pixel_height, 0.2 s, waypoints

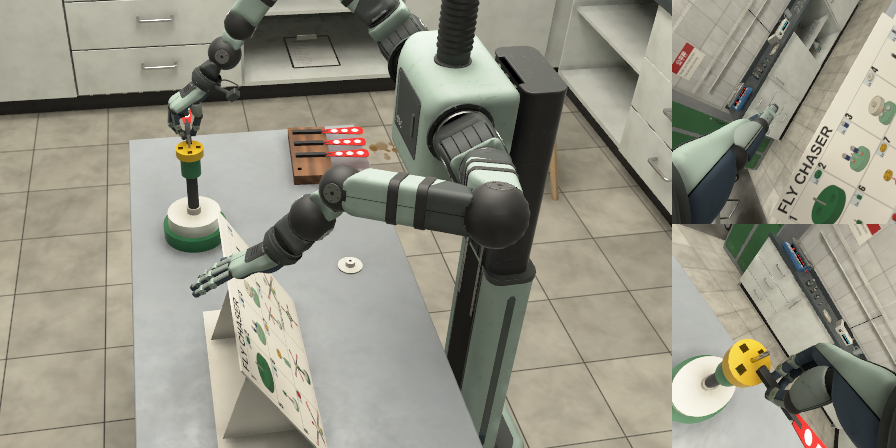R -287 1041 1653, 1 100 4, -95 2 -31, 8, tips 13 27 105, 20 48 106, 4 47 105, -8 36 47. L -100 972 1058, 0 100 -1, 100 0 -6, 25, tips 47 -87 62, 23 -120 82, 3 -129 85, -15 -122 82. Base. Camera 1292, 2 61 79, 100 -4 0

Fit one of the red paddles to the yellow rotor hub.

R188132252500510500492t501509497i499494498m500497499r500499500 L250294320500500500499t500500500i500500500m500500500r499501501 B500500500
